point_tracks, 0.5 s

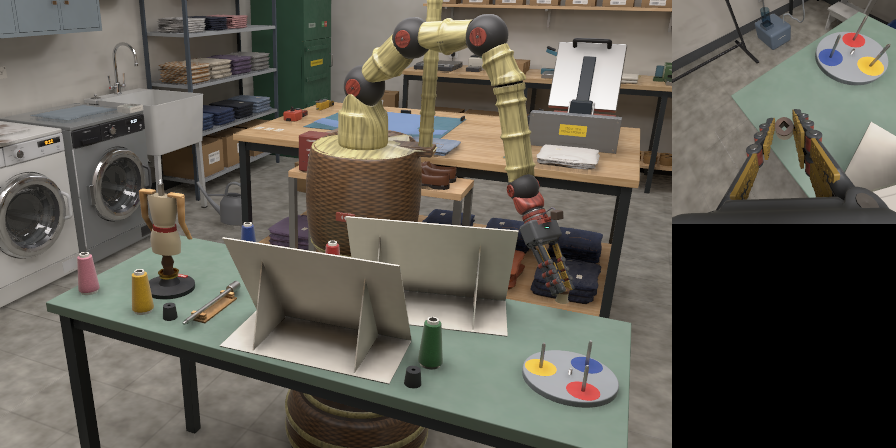R 587 157 1643, 29 92 -27, -89 15 -43, 28. Base. Camera 805, 1 -94 -35
0: (543.9, 240.5, 1.675)
1: (568.1, 281.6, 1.653)
2: (554.4, 285.2, 1.633)
base: (0.000, 0.000, 0.000)

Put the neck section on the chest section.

0: (547.9, 196.3, 1.638)
1: (571.1, 238.1, 1.614)
2: (560.1, 240.5, 1.598)
